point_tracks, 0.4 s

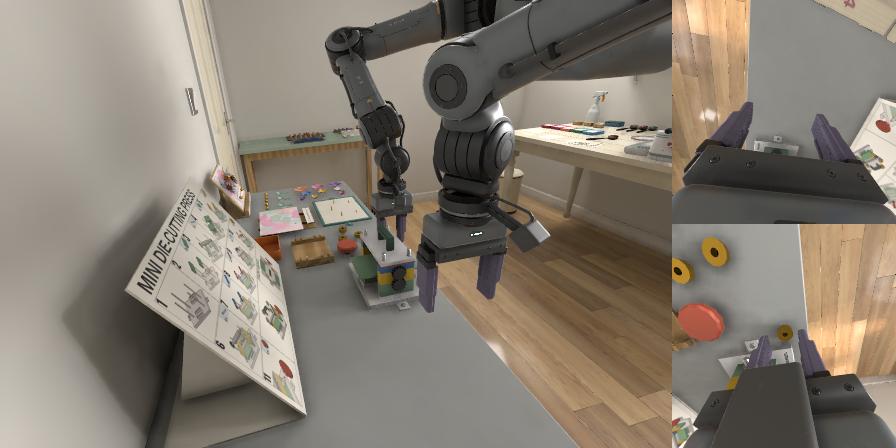R 145 36 827, 7 90 43, 97 -16 18, 40. L 173 99 451, 7 90 42, -97 16 -17, 83. Base. Camera 439, -7 -90 -42
0: (390.5, 193.6, 0.776)
1: (379.4, 238.6, 0.822)
2: (400.9, 234.8, 0.832)
10: (464.3, 215.6, 0.400)
11: (422.5, 299.5, 0.442)
12: (487.8, 285.3, 0.460)
base: (0.000, 0.000, 0.000)

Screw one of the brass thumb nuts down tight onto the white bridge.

0: (391.0, 197.0, 0.778)
1: (380.7, 242.3, 0.820)
2: (400.6, 237.0, 0.839)
10: (464.3, 215.6, 0.400)
11: (422.4, 299.5, 0.442)
12: (487.7, 285.2, 0.460)
